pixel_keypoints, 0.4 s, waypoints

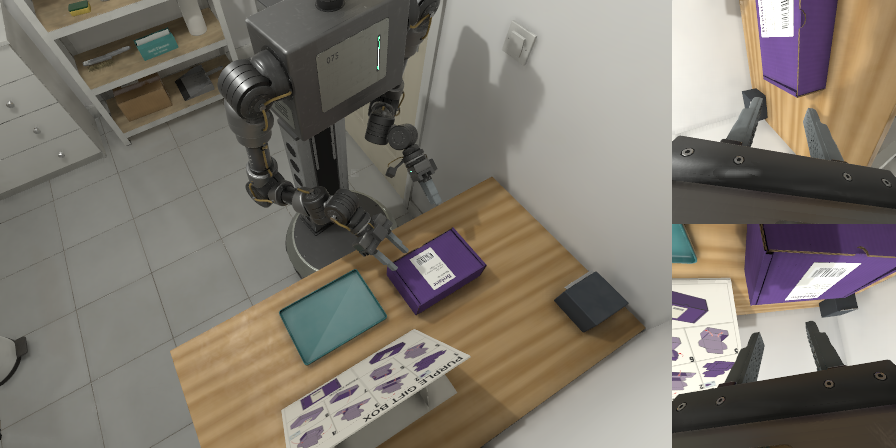R 168 91 1049, 73 65 18, 55 -73 40, 51. L 293 -72 1144, 46 88 5, 1 -7 100, 50. Base. Camera 1851, -6 -51 -86

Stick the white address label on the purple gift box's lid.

R528506500553565499566535499 L579409500 B500500500
